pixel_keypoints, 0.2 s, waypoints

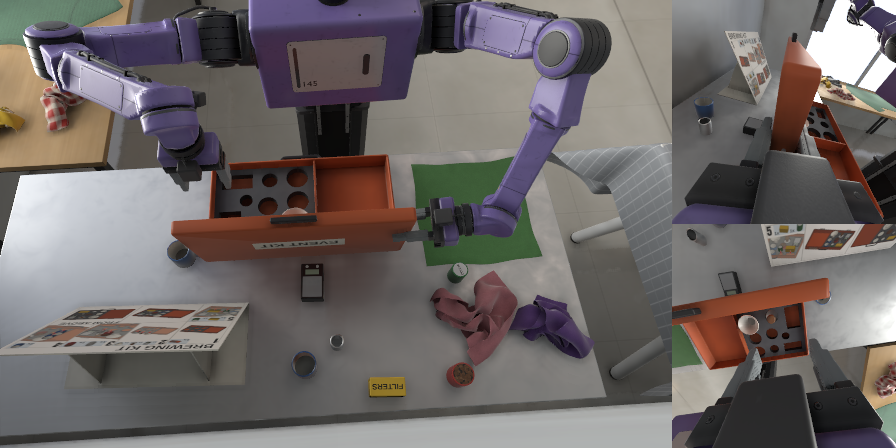R -246 -82 856, 1 40 92, -100 7 -2, 69. L 131 8 967, -98 11 17, -6 -95 31, 34. Base. Camera 1111, -1 -40 -92

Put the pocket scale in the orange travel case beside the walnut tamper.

R351381502394432501347437501 L616484505557480504560511503 B500500500
